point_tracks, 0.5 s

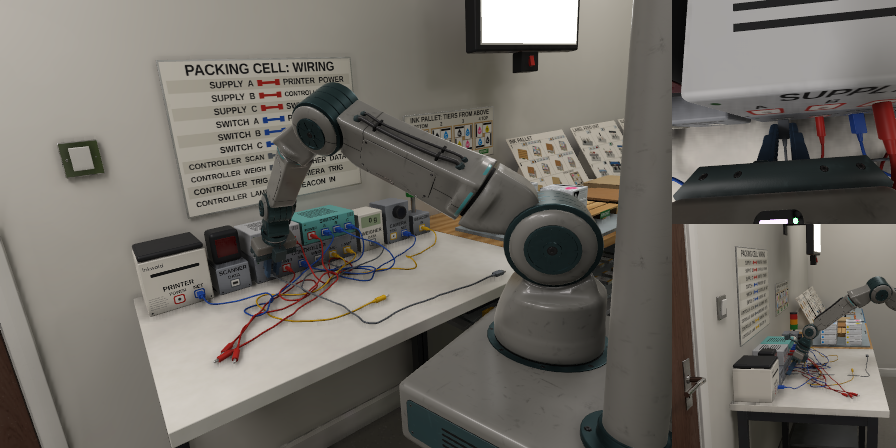R -178 131 1100, -15 77 62, 85 -22 48, 15. Base. Camera 415, -10 -96 -25
0: (273.3, 237.6, 1.026)
1: (265.1, 271.8, 1.091)
2: (276.7, 268.4, 1.108)
base: (0.000, 0.000, 0.000)

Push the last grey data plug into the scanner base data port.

0: (273.5, 238.0, 1.025)
1: (263.4, 272.7, 1.088)
2: (278.7, 268.2, 1.110)
